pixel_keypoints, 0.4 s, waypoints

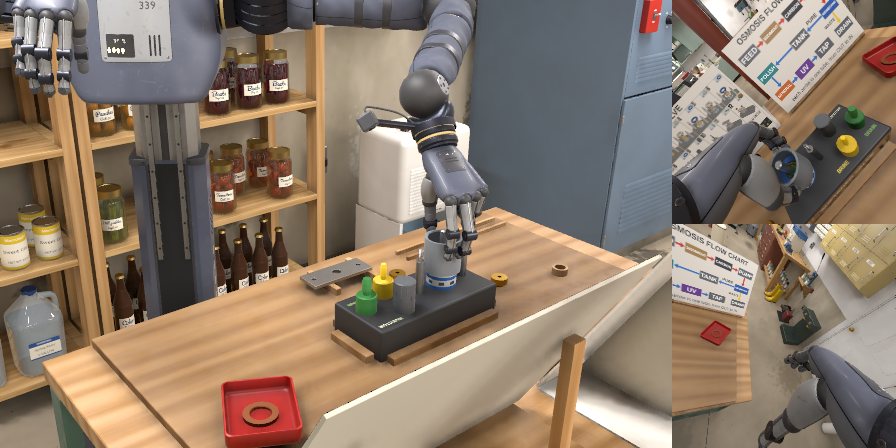R -341 -192 996, 0 92 40, 4 40 -92, 96, tips 15 -12 123, 21 106 124, 4 106 125, -13 107 122, -28 104 102. L 156 27 1129, -1 92 40, -39 -37 84, 47, tips 15 -14 124, 24 -76 125, 6 -77 125, -10 -42 56, -22 -42 51. Base. Camera 1445, 0 -92 -40

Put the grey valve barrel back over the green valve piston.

R223137500t500500500 L610436510596539504614561515t501477496i499511498m500511497r500500500l500500500 B500500500
